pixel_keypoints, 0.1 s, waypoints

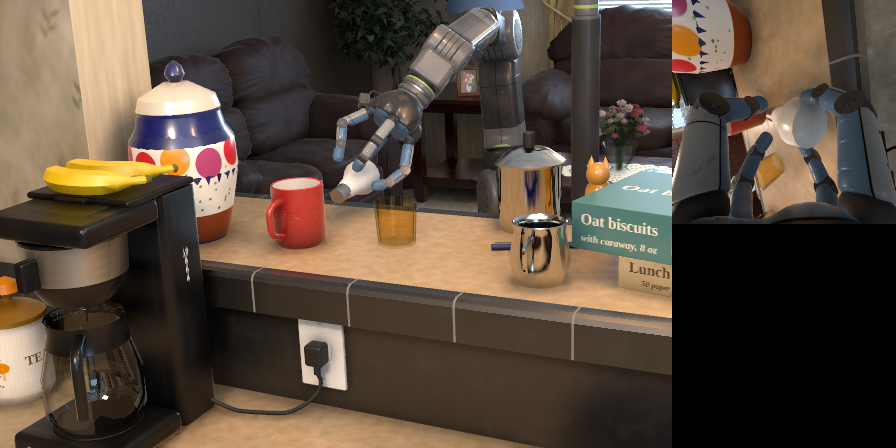R 35 -91 1674, -60 79 -14, 80 60 -4, 61, tips 0 -36 144, 40 -6 145, -6 41 145, -32 0 144. Camera 456, -6 -96 -28

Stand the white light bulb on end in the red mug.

R568303498509368498540404498t500500500i491505498m505490498r501500499
